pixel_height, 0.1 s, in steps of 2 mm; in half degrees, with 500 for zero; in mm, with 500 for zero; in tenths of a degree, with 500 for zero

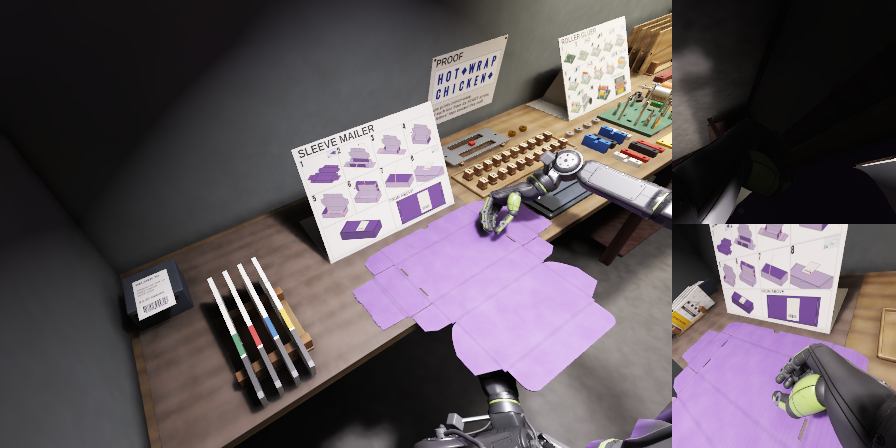R 361 645 641, -41 63 -65, -71 23 67, 10, tips 15 34 124, 21 59 126, 4 60 125, -12 60 122, -28 62 109. L 289 733 401, 9 -59 80, -6 -80 -59, 20, tips 15 -30 124, 21 -65 126, 4 -64 125, -12 -65 122, -28 -67 109. Base. Camera 1495, -5 69 73, 100 7 0

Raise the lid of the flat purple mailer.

R491228422500500500501t500500500i500500500m500500500r500500500l500499500 L485330381500500500501l500500500 B500500500
